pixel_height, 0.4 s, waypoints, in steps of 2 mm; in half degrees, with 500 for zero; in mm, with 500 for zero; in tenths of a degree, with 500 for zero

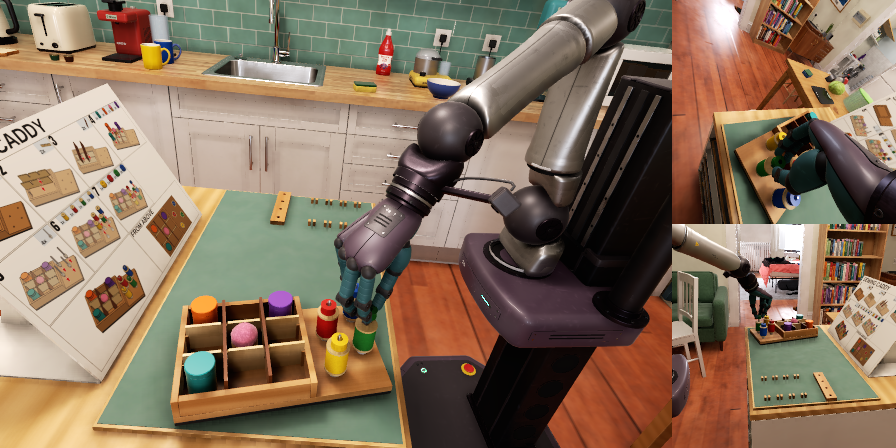R 78 351 380, 0 100 1, -74 0 -67, 12, tips 15 32 124, 24 61 125, 6 59 125, -10 43 56, -22 42 51. Base. Camera 1310, 5 52 85, 100 -10 0

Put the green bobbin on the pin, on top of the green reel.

R368307478500500500488t501512497i498492497m501493497r500500500l500500500 B500500500
